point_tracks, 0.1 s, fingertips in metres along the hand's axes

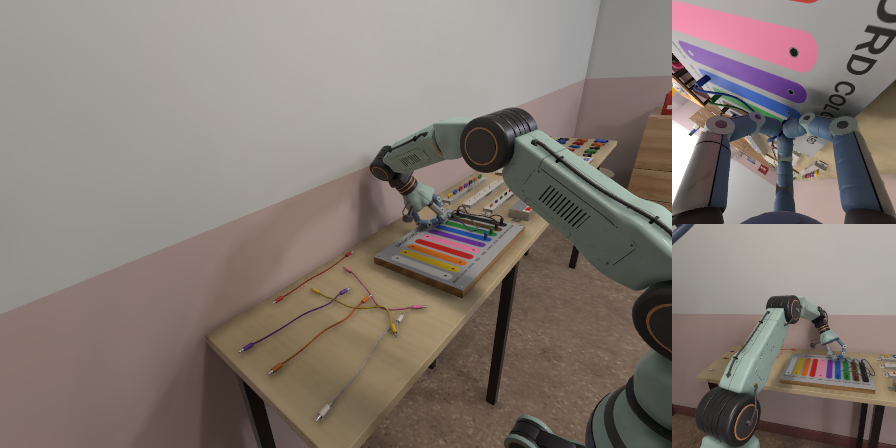R 314 -9 1024, 70 63 35, -30 -19 93, 4, tips 0 -12 133, 7 3 131, -9 7 133. Base. Camera 495, -9 -90 -42
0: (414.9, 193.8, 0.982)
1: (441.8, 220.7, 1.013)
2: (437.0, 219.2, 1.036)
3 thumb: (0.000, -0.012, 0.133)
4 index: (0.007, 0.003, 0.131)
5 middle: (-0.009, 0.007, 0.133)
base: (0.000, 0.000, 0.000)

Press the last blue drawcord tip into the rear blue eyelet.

0: (414.9, 193.3, 0.982)
1: (441.3, 220.1, 1.014)
2: (437.4, 218.9, 1.033)
3 thumb: (0.000, -0.004, 0.127)
4 index: (0.006, 0.003, 0.131)
5 middle: (-0.002, -0.003, 0.125)
